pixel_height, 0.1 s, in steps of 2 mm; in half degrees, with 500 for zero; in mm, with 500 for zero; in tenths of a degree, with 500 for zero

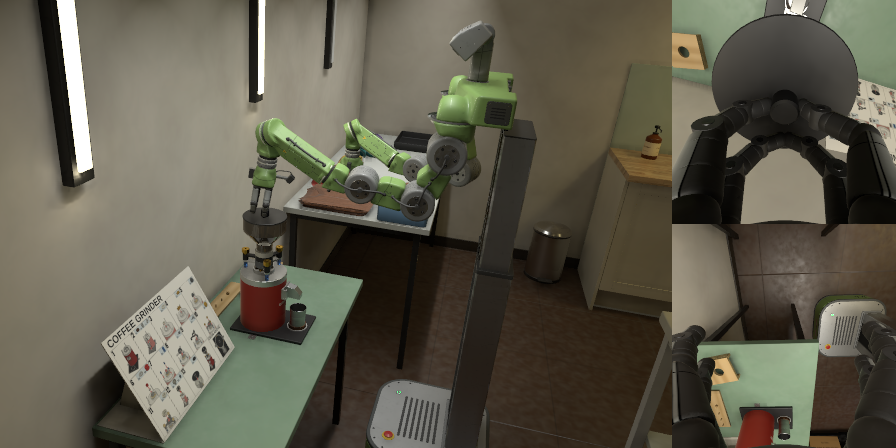R 106 791 2165, 0 100 0, 97 0 -26, 126, tips 18 -81 143, 18 81 143, -18 81 143, -18 -81 143. L -196 681 1636, -13 99 0, 0 0 -100, 18, tips 18 17 144, 18 -17 145, -18 -3 142, -18 5 143. Base. Camera 1811, 3 40 92, 100 -7 0

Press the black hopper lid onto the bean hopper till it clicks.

R348190510500500500500t500500500i500500500m500500500r500500500 L258212562500500500485t500465479i498548465m500539467r500461467 B500500500
